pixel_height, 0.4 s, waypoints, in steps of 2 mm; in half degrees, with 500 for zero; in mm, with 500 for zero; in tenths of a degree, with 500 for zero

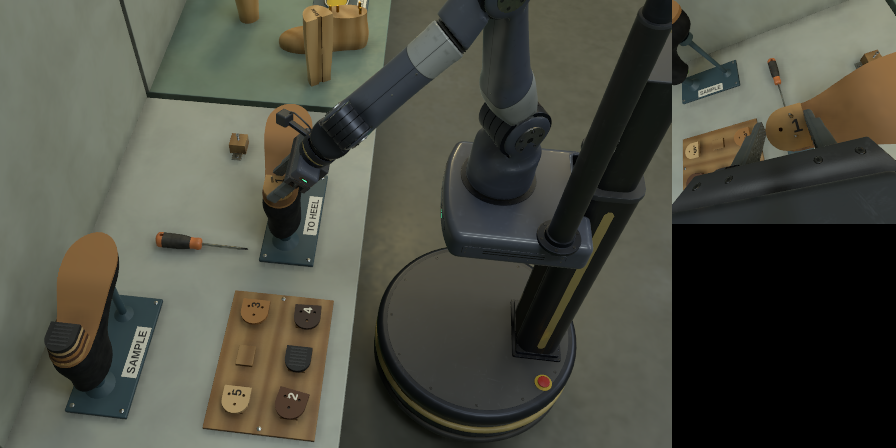R -112 1042 880, -60 80 7, 13 0 99, 57. Base. Camera 2067, 0 80 60, 100 0 0

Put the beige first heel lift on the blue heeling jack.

R277190502500500500487
